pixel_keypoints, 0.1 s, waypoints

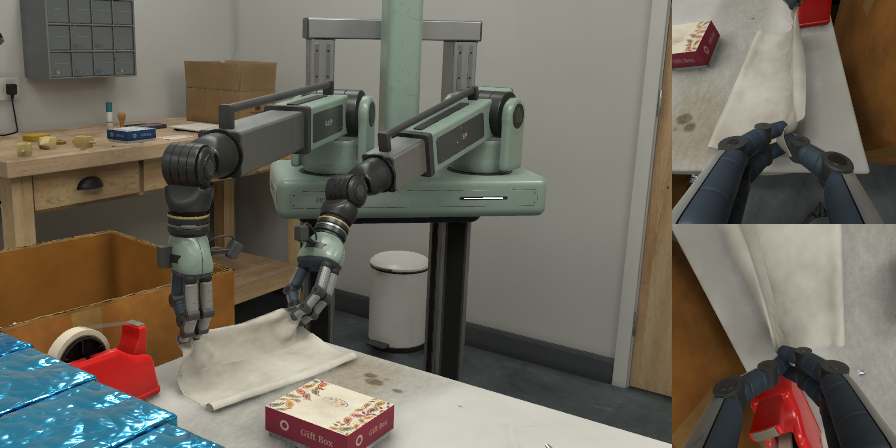R -216 157 1167, -4 98 21, 58 19 -79, 0, tips 0 -3 144, 12 2 146, -12 4 147. L -62 151 1345, -33 86 -39, -78 -1 63, 0, tips 0 3 145, 12 -4 147, -12 -2 147. Camera 1259, 2 -97 -23

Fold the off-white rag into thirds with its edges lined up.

R363545485357662485365670482t500528480i500477485m500474484 L502536472469629480478632480t500468477i500528483m500527483
